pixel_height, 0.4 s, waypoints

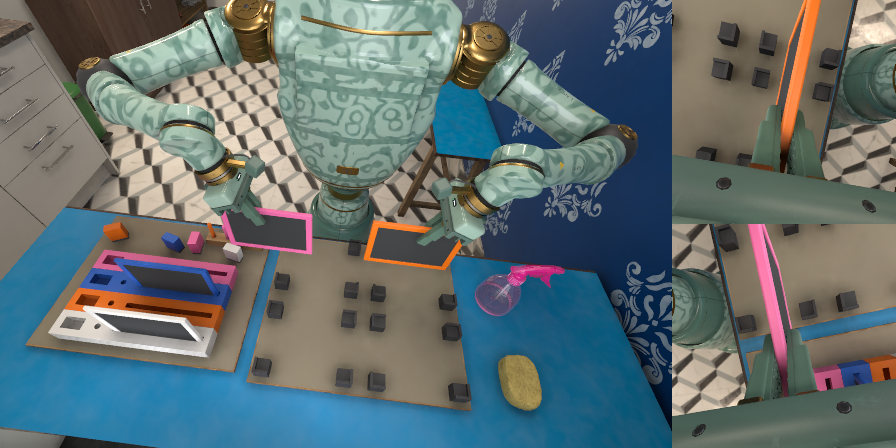R -124 495 397, 41 91 -4, -11 0 -99, 7. L 212 495 363, -42 91 4, 10 0 99, 7. Base. Camera 724, 5 79 61, 100 -7 0

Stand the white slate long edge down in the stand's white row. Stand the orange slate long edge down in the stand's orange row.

R258215230500500499493 L422235229500500500493 B499410500
